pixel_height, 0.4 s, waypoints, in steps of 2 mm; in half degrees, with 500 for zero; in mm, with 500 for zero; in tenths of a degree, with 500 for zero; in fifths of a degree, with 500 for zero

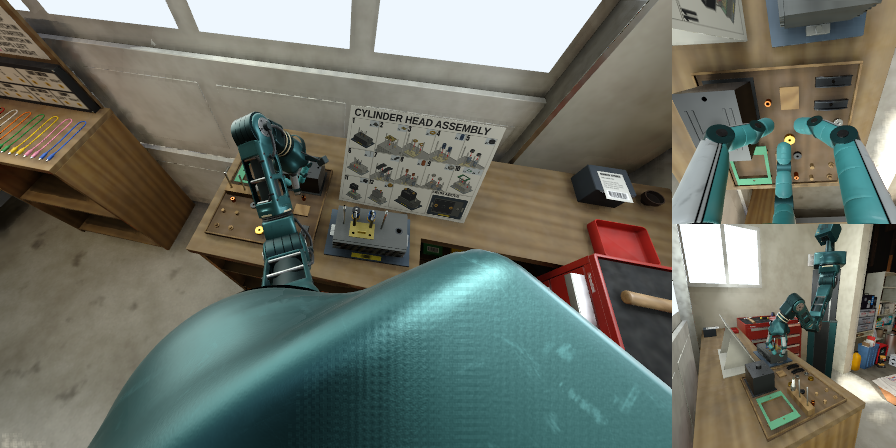R -119 592 460, 0 100 0, -71 0 -70, 28, tips 0 -22 152, 20 11 153, -19 11 152. Base. Head -39 61. Camera 1590, 0 88 48, 100 0 0

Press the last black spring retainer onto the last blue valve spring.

R250194470501529500499t500500500i500500499m500499500 B500500500
